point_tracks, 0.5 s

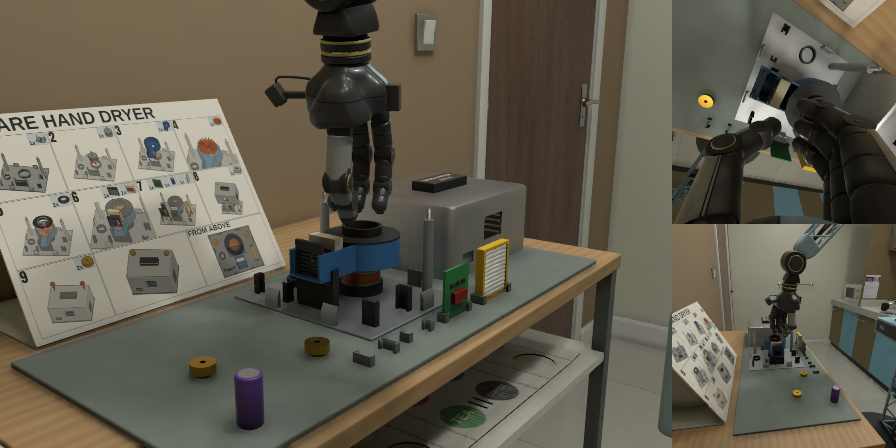R 20 -29 904, 4 92 38, 30 -37 88, 16, tips 0 -16 176, 30 24 178, 0 24 178, -30 24 178. Camera 339, -1 -97 -24
0: (347.0, 107.9, 0.858)
1: (346.5, 205.6, 0.888)
2: (354.4, 195.8, 0.920)
3: (0.000, -0.016, 0.176)
4: (0.030, 0.024, 0.178)
5: (0.000, 0.024, 0.178)
6: (-0.030, 0.024, 0.178)

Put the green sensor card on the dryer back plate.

0: (421.3, 97.5, 0.832)
1: (416.0, 197.3, 0.868)
2: (404.0, 185.9, 0.899)
4: (0.030, 0.023, 0.178)
6: (-0.030, 0.025, 0.178)
